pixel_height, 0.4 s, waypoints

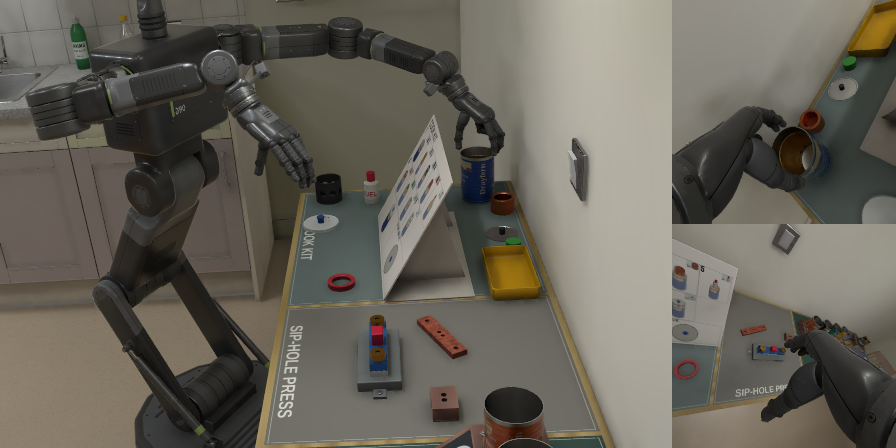R -146 590 1457, 1 100 1, 85 0 -52, 96, tips 15 -12 123, 21 106 124, 4 106 125, -13 107 122, -28 104 102. L 297 780 2007, -1 100 0, -85 0 53, 84, tips 15 3 124, 23 -96 126, 6 -96 125, -10 -40 65, -21 -39 59. Base. Camera 925, -4 43 90, 100 8 0

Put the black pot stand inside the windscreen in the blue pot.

R283173334500500500500 L476140162500500500499t500499500i500500500m500500500r500499500l500499500 B500500500
